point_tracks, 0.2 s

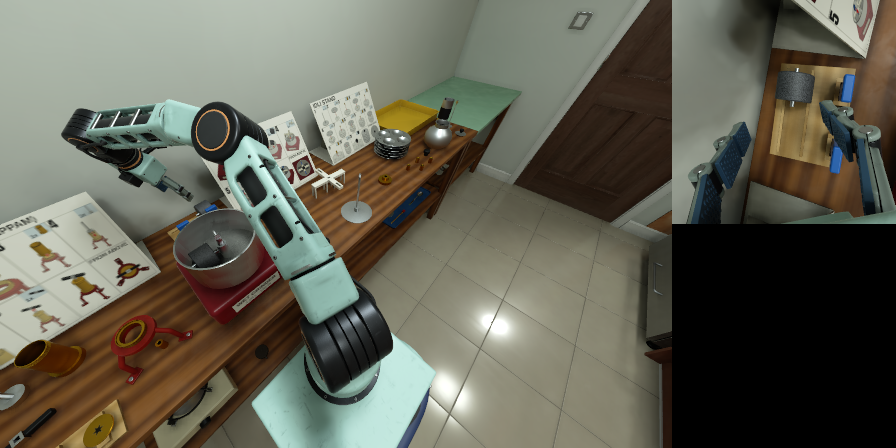R -528 -107 734, -6 30 95, 94 35 -5, 83. Base. Camera 672, 0 -66 -75
0: (146.9, 171.2, 0.620)
1: (159.8, 185.1, 0.736)
2: (188.1, 195.7, 0.731)
base: (0.000, 0.000, 0.000)

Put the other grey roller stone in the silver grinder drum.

0: (149.4, 177.1, 0.636)
1: (165.1, 187.3, 0.758)
2: (189.3, 201.2, 0.745)
